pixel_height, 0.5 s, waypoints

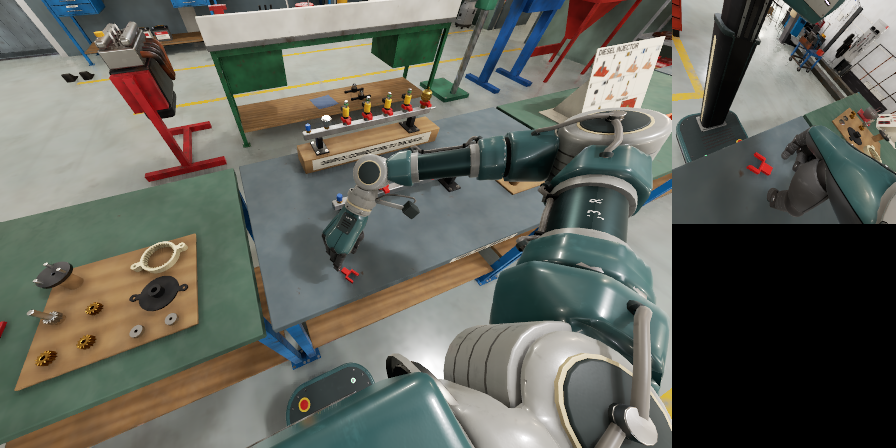R 24 501 264, 1 100 -1, -63 0 -78, 29, tips 15 16 125, 15 77 126, 6 43 74, -10 40 66, -21 39 59. Base. Camera 555, 0 80 60, 100 0 0

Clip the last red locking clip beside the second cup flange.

R345259047500500499498t500502500i499497500m500500500r500500500l500500499 B500500500
